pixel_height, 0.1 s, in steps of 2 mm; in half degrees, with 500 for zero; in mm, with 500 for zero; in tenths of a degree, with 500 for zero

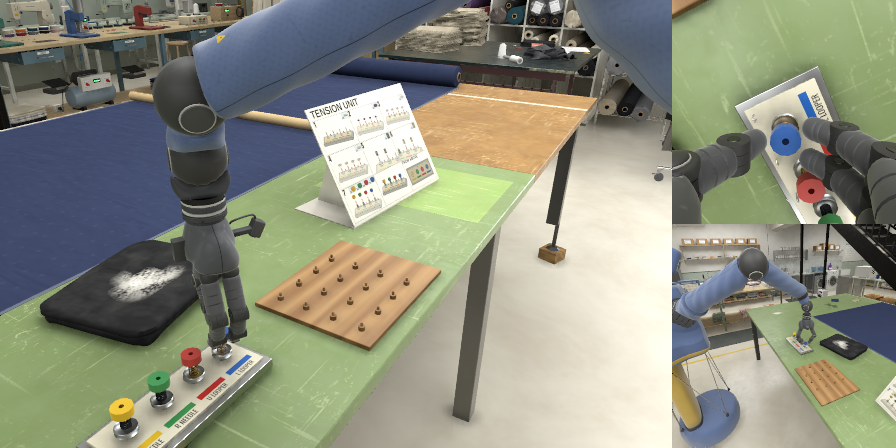R -176 486 674, 1 100 0, 49 -1 -87, 30, tips 0 -27 177, 15 25 178, -15 25 178. Base. Camera 1422, 0 43 90, 100 0 0

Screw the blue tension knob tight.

R216322469500448501499t500500500i500500500m500500500 B500500500
